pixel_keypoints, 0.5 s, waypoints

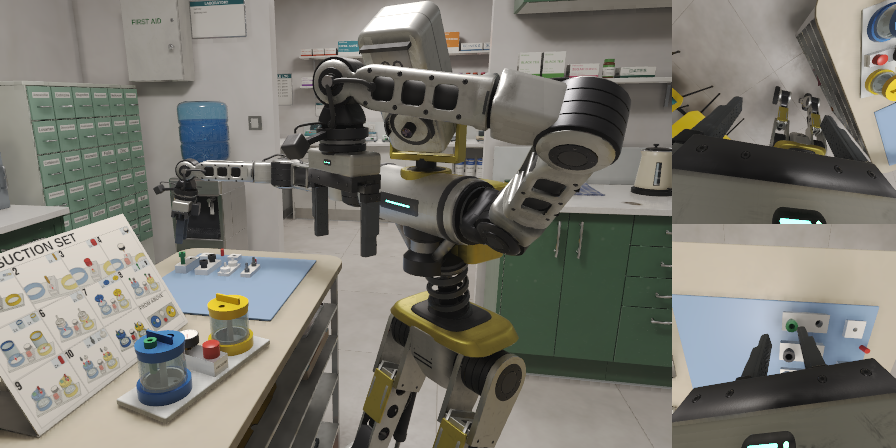R -469 40 1454, -18 96 23, -7 -24 97, 37. L 10 18 677, 1 97 25, -53 -21 82, 110. Base. Camera 520, -1 -97 -25

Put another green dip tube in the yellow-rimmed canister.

R349469511343529511348522511 L506390500 B500500500
